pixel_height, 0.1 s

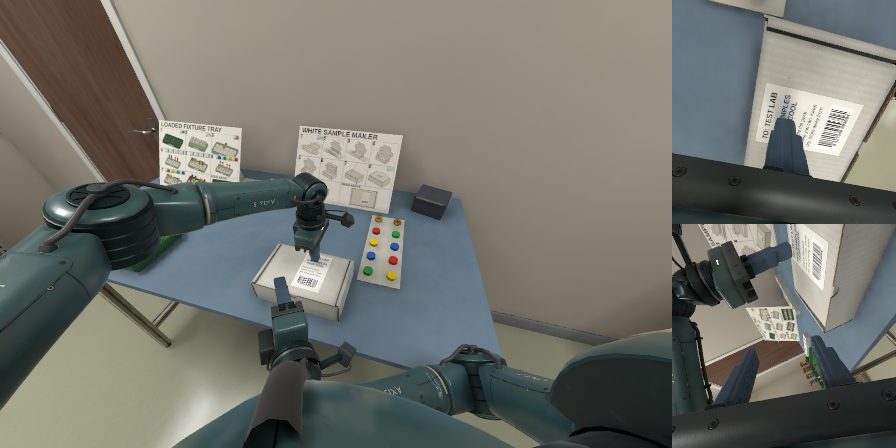R -105 383 235, -35 22 91, -6 96 -26, 60. L -56 457 404, 0 100 1, -29 1 -96, 0. Base. Head -11 40. Camera 556, 0 65 76, 100 0 0

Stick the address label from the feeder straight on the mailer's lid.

R280297174500500500500 L310265097500500500500 B500500500 E501500
